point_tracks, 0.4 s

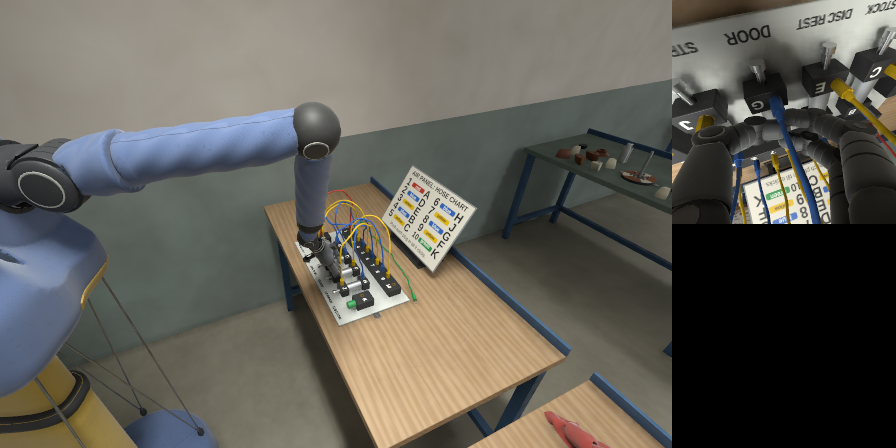R 8 168 1384, 41 47 78, -23 -77 59, 0, tips 0 -7 156, 15 8 158, -15 4 158. Base. Camera 1847, -2 -82 -57
0: (324.3, 252.1, 1.290)
1: (337.4, 265.8, 1.378)
2: (336.3, 261.7, 1.390)
3: (0.000, -0.007, 0.156)
4: (0.015, 0.008, 0.158)
5: (-0.015, 0.004, 0.158)
base: (0.000, 0.000, 0.000)

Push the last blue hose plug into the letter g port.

0: (324.2, 253.5, 1.291)
1: (338.3, 270.2, 1.370)
2: (335.4, 259.9, 1.399)
3: (0.000, -0.027, 0.159)
4: (0.015, 0.027, 0.160)
5: (-0.015, 0.024, 0.160)
